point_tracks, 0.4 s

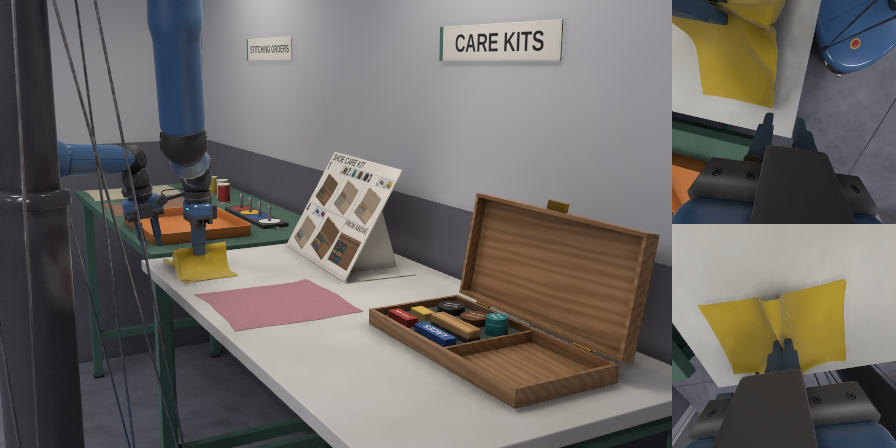R -346 65 2016, 0 98 21, 44 19 -88, 3. L -481 50 2076, 16 95 26, -90 25 -37, 30. Base. Camera 525, 0 -98 -20
0: (196.3, 202.0, 1.991)
1: (196.6, 247.8, 2.026)
2: (199.2, 249.8, 2.006)
10: (139.8, 198.1, 2.045)
11: (140.5, 244.9, 2.067)
12: (159.4, 239.9, 2.086)
base: (0.000, 0.000, 0.000)

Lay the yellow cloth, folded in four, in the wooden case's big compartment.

0: (195.4, 180.6, 1.980)
1: (195.7, 227.0, 2.015)
2: (198.5, 228.8, 1.994)
